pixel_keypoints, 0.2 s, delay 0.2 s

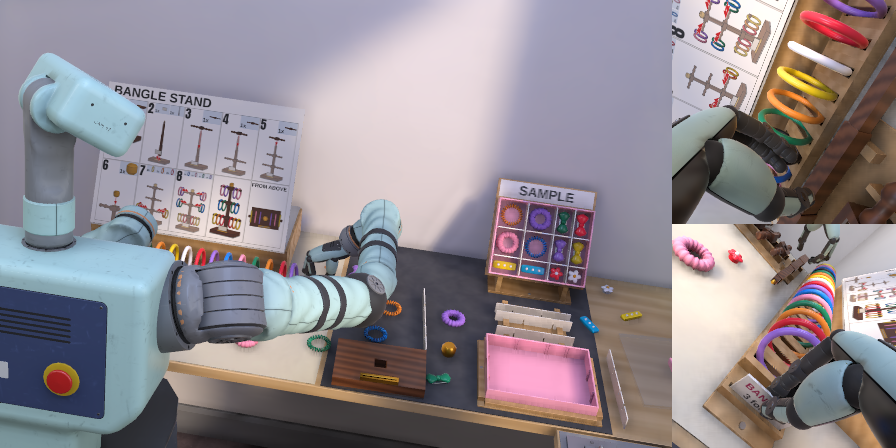R -40 125 1730, -19 82 54, -97 -25 4, 0, tips 13 31 105, 18 42 105, 3 44 105. L -408 89 1674, -41 71 57, -16 56 -81, 25, tips 13 -20 104, 18 -58 106, 4 -59 105. Base. Camera 1801, 9 -84 -53

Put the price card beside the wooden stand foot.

R490515498t502516493i499490496m500496498 L313501500291576499301554501t500500500i500499500m500500500 B500500500
